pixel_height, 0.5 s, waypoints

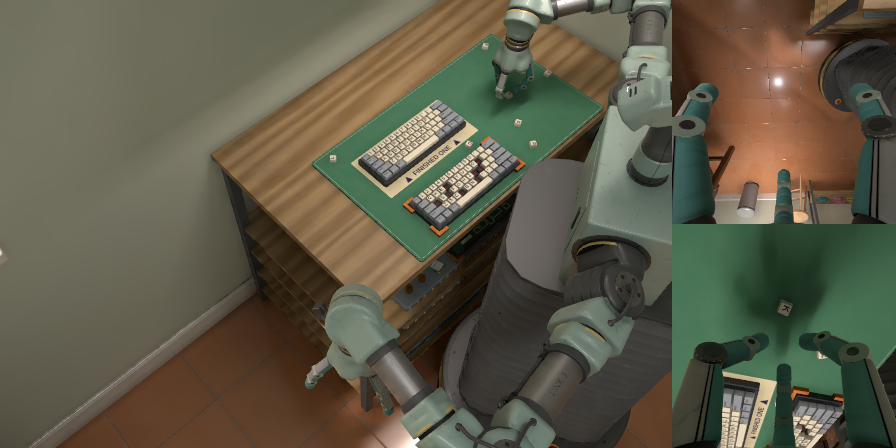R 400 1317 1259, 0 100 -1, 46 -1 -89, 38, tips 0 -27 147, 23 14 146, -23 13 147. L -5 1141 418, 0 100 0, 34 0 94, 142, tips 0 82 147, 71 -41 147, -71 -41 147. Base. Camera 1386, -3 84 54, 100 4 0

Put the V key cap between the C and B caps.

R522060047501512500501t500500500i501500500m500500500 L356373245 B500500500
